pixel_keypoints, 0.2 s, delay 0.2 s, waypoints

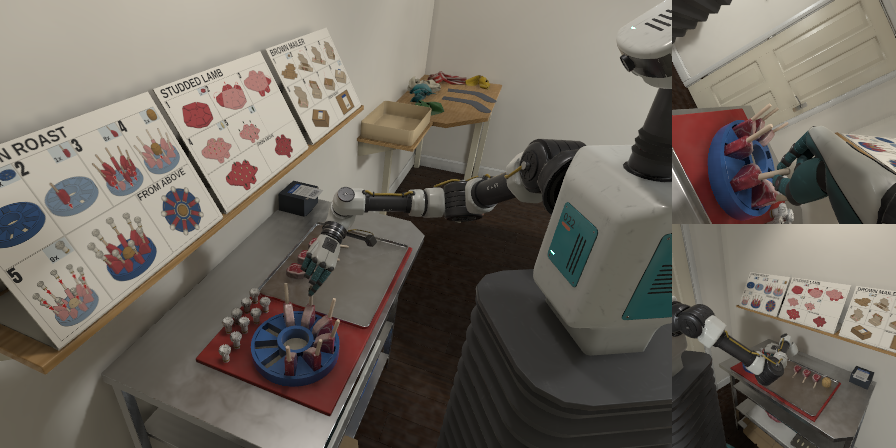R -60 166 1124, -47 87 13, 1 16 -99, 0, tips 15 36 124, 16 56 126, 7 44 67, -10 41 59, -22 40 54. Base. Camera 884, 3 -84 -54

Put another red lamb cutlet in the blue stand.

R499536500477595504475599497t500496500i499505500m500500500r500500500l500501500 B500500500
